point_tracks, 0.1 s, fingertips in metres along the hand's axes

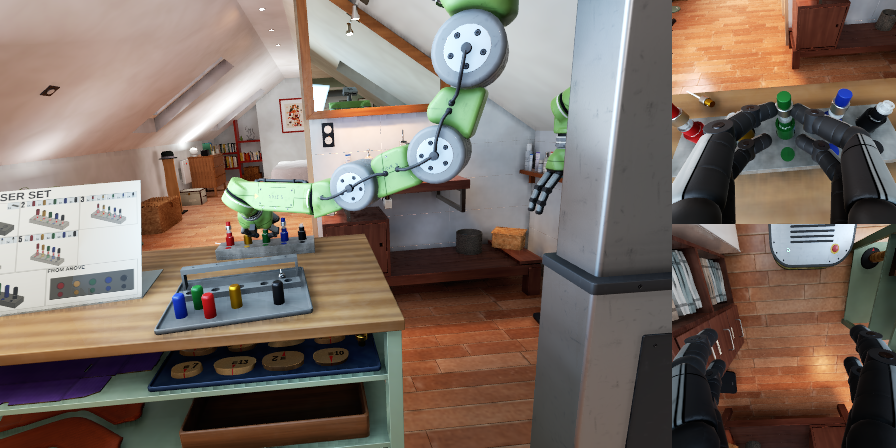R 592 -47 977, 7 97 25, -100 7 -1, 126, tips 18 -74 147, 18 74 147, -18 74 147, -18 -74 147. L -220 16 1144, 3 33 94, 100 0 -3, 11, tips 18 13 145, 18 -13 148, -18 -21 146, -18 21 147. Base. Camera 369, -7 -96 -25
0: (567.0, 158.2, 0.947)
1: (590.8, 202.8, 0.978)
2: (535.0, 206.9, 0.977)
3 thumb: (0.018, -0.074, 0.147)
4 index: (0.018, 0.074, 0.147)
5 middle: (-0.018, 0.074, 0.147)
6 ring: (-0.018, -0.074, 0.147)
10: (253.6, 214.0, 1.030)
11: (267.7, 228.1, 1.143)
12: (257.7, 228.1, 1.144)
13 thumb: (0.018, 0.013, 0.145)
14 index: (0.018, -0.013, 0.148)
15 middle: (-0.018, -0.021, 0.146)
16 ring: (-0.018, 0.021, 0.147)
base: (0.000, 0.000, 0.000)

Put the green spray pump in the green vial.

0: (567.2, 158.2, 0.947)
1: (591.0, 202.9, 0.978)
2: (535.1, 206.8, 0.977)
10: (254.0, 216.6, 1.032)
11: (266.2, 230.5, 1.145)
12: (259.7, 230.4, 1.146)
13 thumb: (0.018, 0.003, 0.141)
14 index: (0.018, -0.001, 0.143)
15 middle: (-0.018, -0.021, 0.147)
16 ring: (-0.018, 0.022, 0.147)
